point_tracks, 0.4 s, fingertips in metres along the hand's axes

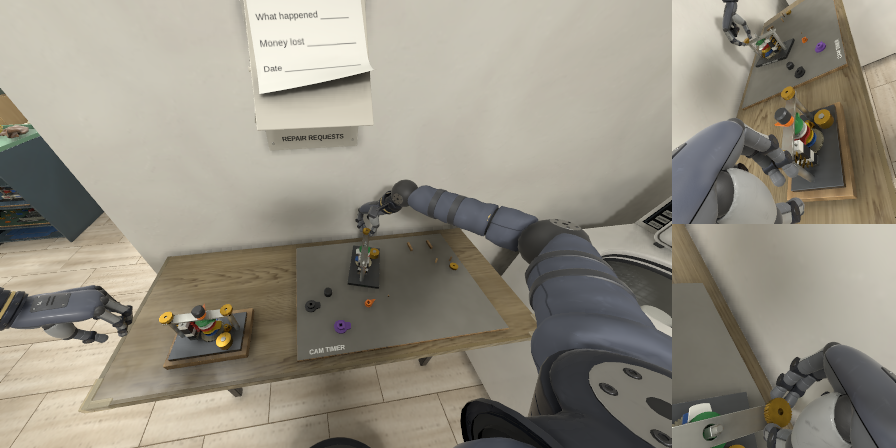R 109 22 784, 1 77 64, -64 -49 59, 21, tips 15 29 124, 24 65 125, 7 65 126, -10 41 58, -22 41 52. L -460 222 458, 6 74 67, -85 39 -36, 18, tips 15 -30 124, 24 -63 126, 6 -63 125, -10 -40 66, -21 -39 60. Base. Camera 1509, 0 -76 -65
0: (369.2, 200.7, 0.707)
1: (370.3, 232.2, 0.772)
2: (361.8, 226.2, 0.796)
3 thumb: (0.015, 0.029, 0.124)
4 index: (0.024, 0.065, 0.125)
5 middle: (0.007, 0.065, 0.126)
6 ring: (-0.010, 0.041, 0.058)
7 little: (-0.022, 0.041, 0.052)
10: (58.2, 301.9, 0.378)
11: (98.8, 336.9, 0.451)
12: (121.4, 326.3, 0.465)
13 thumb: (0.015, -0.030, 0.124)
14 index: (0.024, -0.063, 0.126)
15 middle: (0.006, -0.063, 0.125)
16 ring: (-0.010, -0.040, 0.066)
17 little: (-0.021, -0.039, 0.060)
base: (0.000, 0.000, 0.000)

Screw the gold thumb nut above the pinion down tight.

0: (369.0, 200.9, 0.706)
1: (366.5, 231.9, 0.773)
2: (365.3, 227.0, 0.793)
3 thumb: (0.016, 0.040, 0.121)
4 index: (0.023, 0.058, 0.123)
5 middle: (0.006, 0.057, 0.123)
6 ring: (-0.010, 0.042, 0.056)
7 little: (-0.021, 0.041, 0.052)
10: (58.1, 302.0, 0.377)
11: (98.7, 337.1, 0.451)
12: (121.4, 326.4, 0.464)
13 thumb: (0.015, -0.030, 0.125)
14 index: (0.024, -0.064, 0.126)
15 middle: (0.006, -0.064, 0.125)
